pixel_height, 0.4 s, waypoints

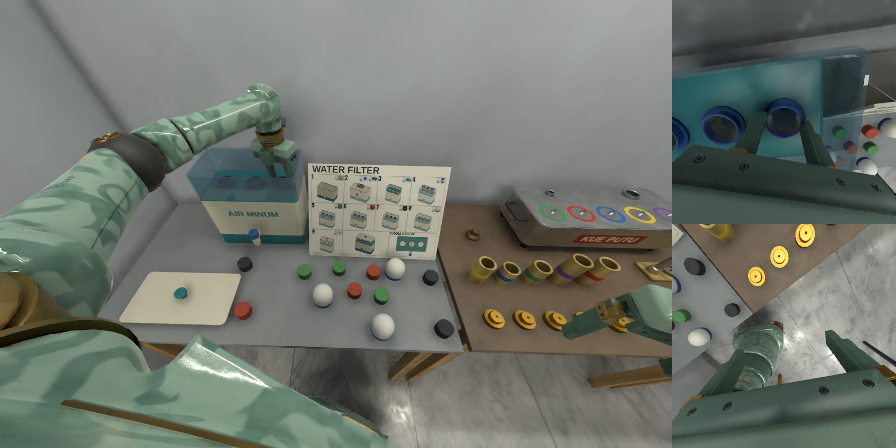R 421 368 86, 0 100 0, 91 0 -41, 110. L -164 409 553, 2 100 2, 93 -1 -38, 48. Base. Head 24 48. Camera 639, 0 74 67, 100 0 0

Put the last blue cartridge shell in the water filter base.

R620347270 L280178230500500500511 B500500500
